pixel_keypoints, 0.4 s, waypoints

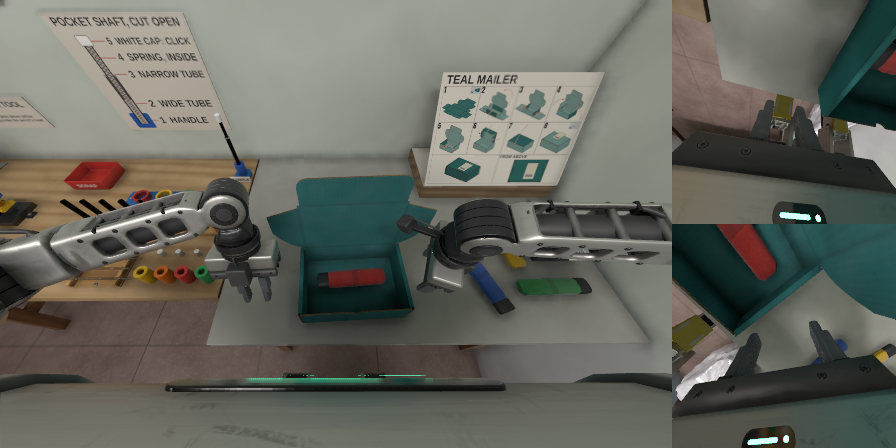R 192 98 476, 1 45 89, 33 -85 42, 68. L -157 141 448, 2 82 57, 100 -5 3, 28. Base. Head 0 55. Camera 1325, 0 -57 -82

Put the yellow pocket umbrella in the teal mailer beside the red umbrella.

R699530523646586518668546500 E499499
